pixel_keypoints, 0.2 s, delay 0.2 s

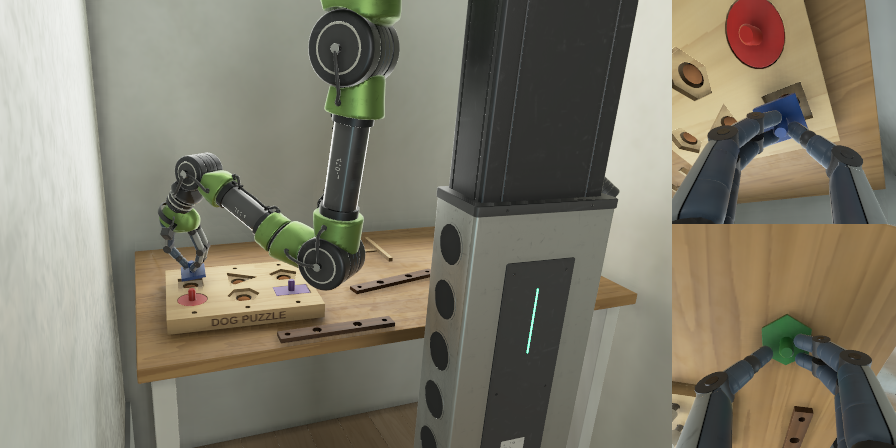R 592 111 1446, -4 95 31, 60 27 -75, 23, tips 0 -21 146, 12 19 146, -12 19 147. L -335 89 1236, 9 89 44, -98 -1 21, 6, tips 0 12 145, 12 -11 147, -12 -11 146. Base. Camera 563, 4 -95 -31

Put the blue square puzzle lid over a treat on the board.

R725497500710556500725564500t500500500i500500500m500500500 L342491501349561500356562501t500494498i500504499m500505498 B500500500
